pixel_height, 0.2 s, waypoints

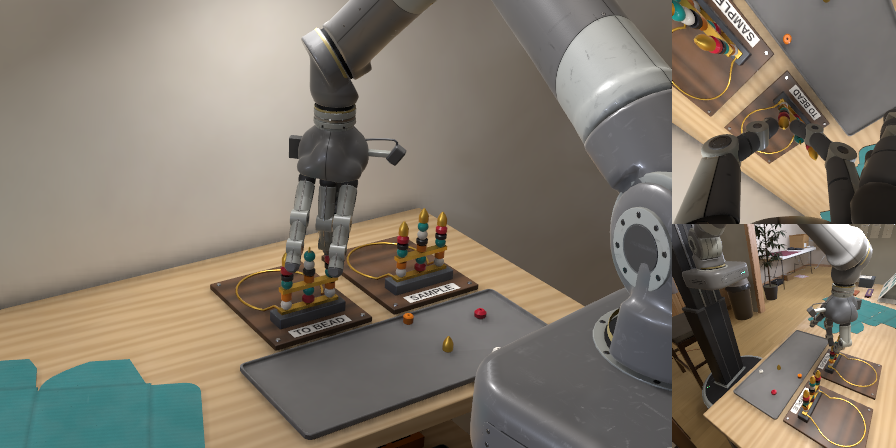R 13 646 1348, 0 100 0, -19 0 -98, 14, tips 0 -20 176, 30 125 157, 0 18 178, -30 124 157. Camera 782, 1 42 91, 100 -3 0

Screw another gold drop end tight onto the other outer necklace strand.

R331235136500500500486t500505500i500501500m500494500r500500500
